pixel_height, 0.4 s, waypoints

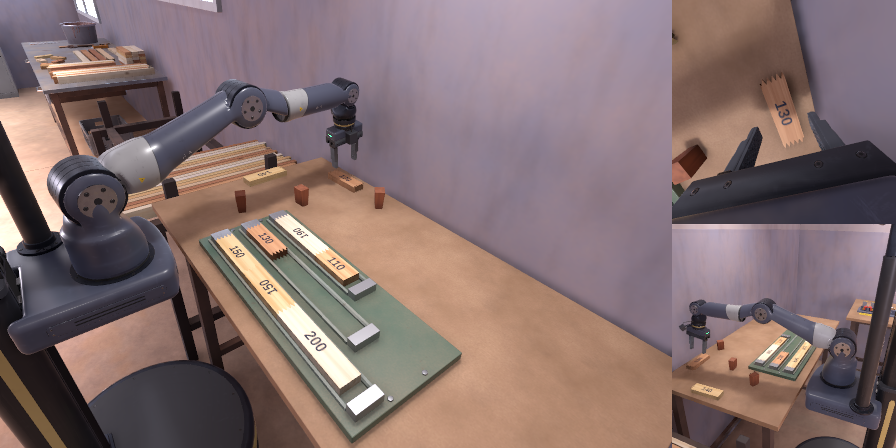R 40 502 1159, 5 99 14, 79 -12 61, 68. Base. Camera 590, 1 54 84, 100 -2 0

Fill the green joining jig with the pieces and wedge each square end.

R344158089501500499500 B500500500
